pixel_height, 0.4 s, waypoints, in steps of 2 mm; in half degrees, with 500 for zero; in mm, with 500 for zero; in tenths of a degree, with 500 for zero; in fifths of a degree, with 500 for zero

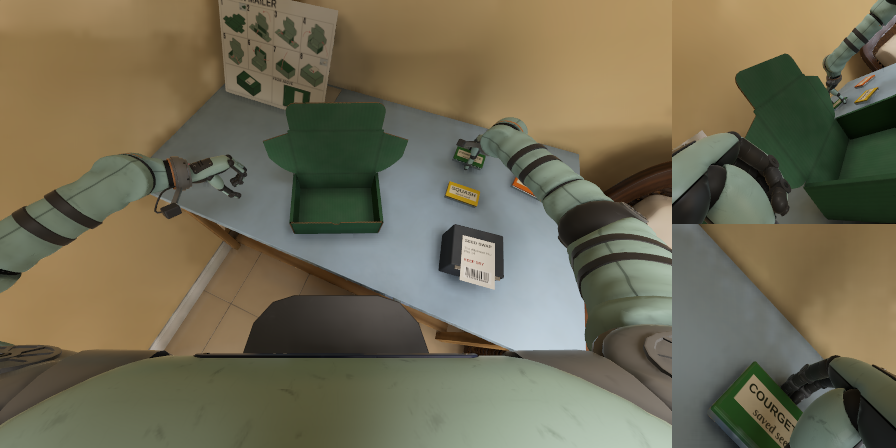R 443 578 511, 3 100 1, 47 -2 88, 70, tips 13 -2 104, 18 80 105, 3 81 105. L -212 437 309, 44 89 9, -66 39 -64, 9, tips 13 -6 104, 16 -26 76, 5 -28 75. Base. Head 0 57. Camera 1339, 0 91 42, 100 0 0

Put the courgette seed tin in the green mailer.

R469157381500500500494t500504500i500495500m500496500 L245183451500500500501t500500500i500500500m501499501 B500500500
